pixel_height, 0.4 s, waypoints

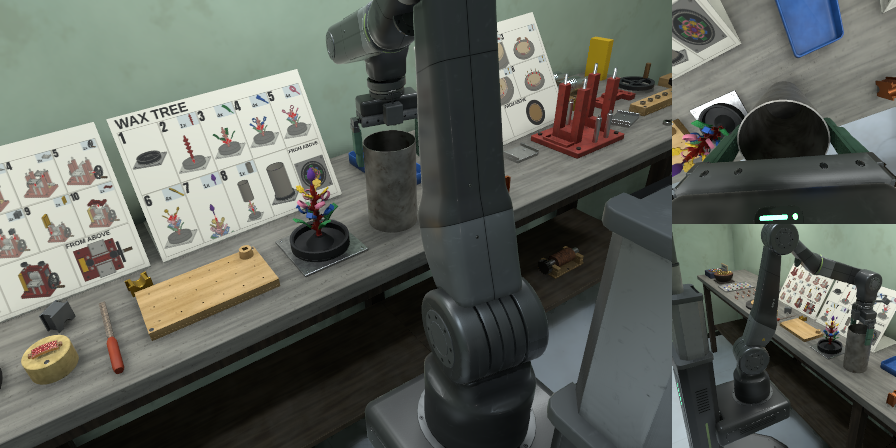R 61 432 899, 0 100 0, 98 0 21, 110. Base. Camera 584, -6 54 84, 99 10 0

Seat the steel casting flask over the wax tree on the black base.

R389152154500499500482 B500500500
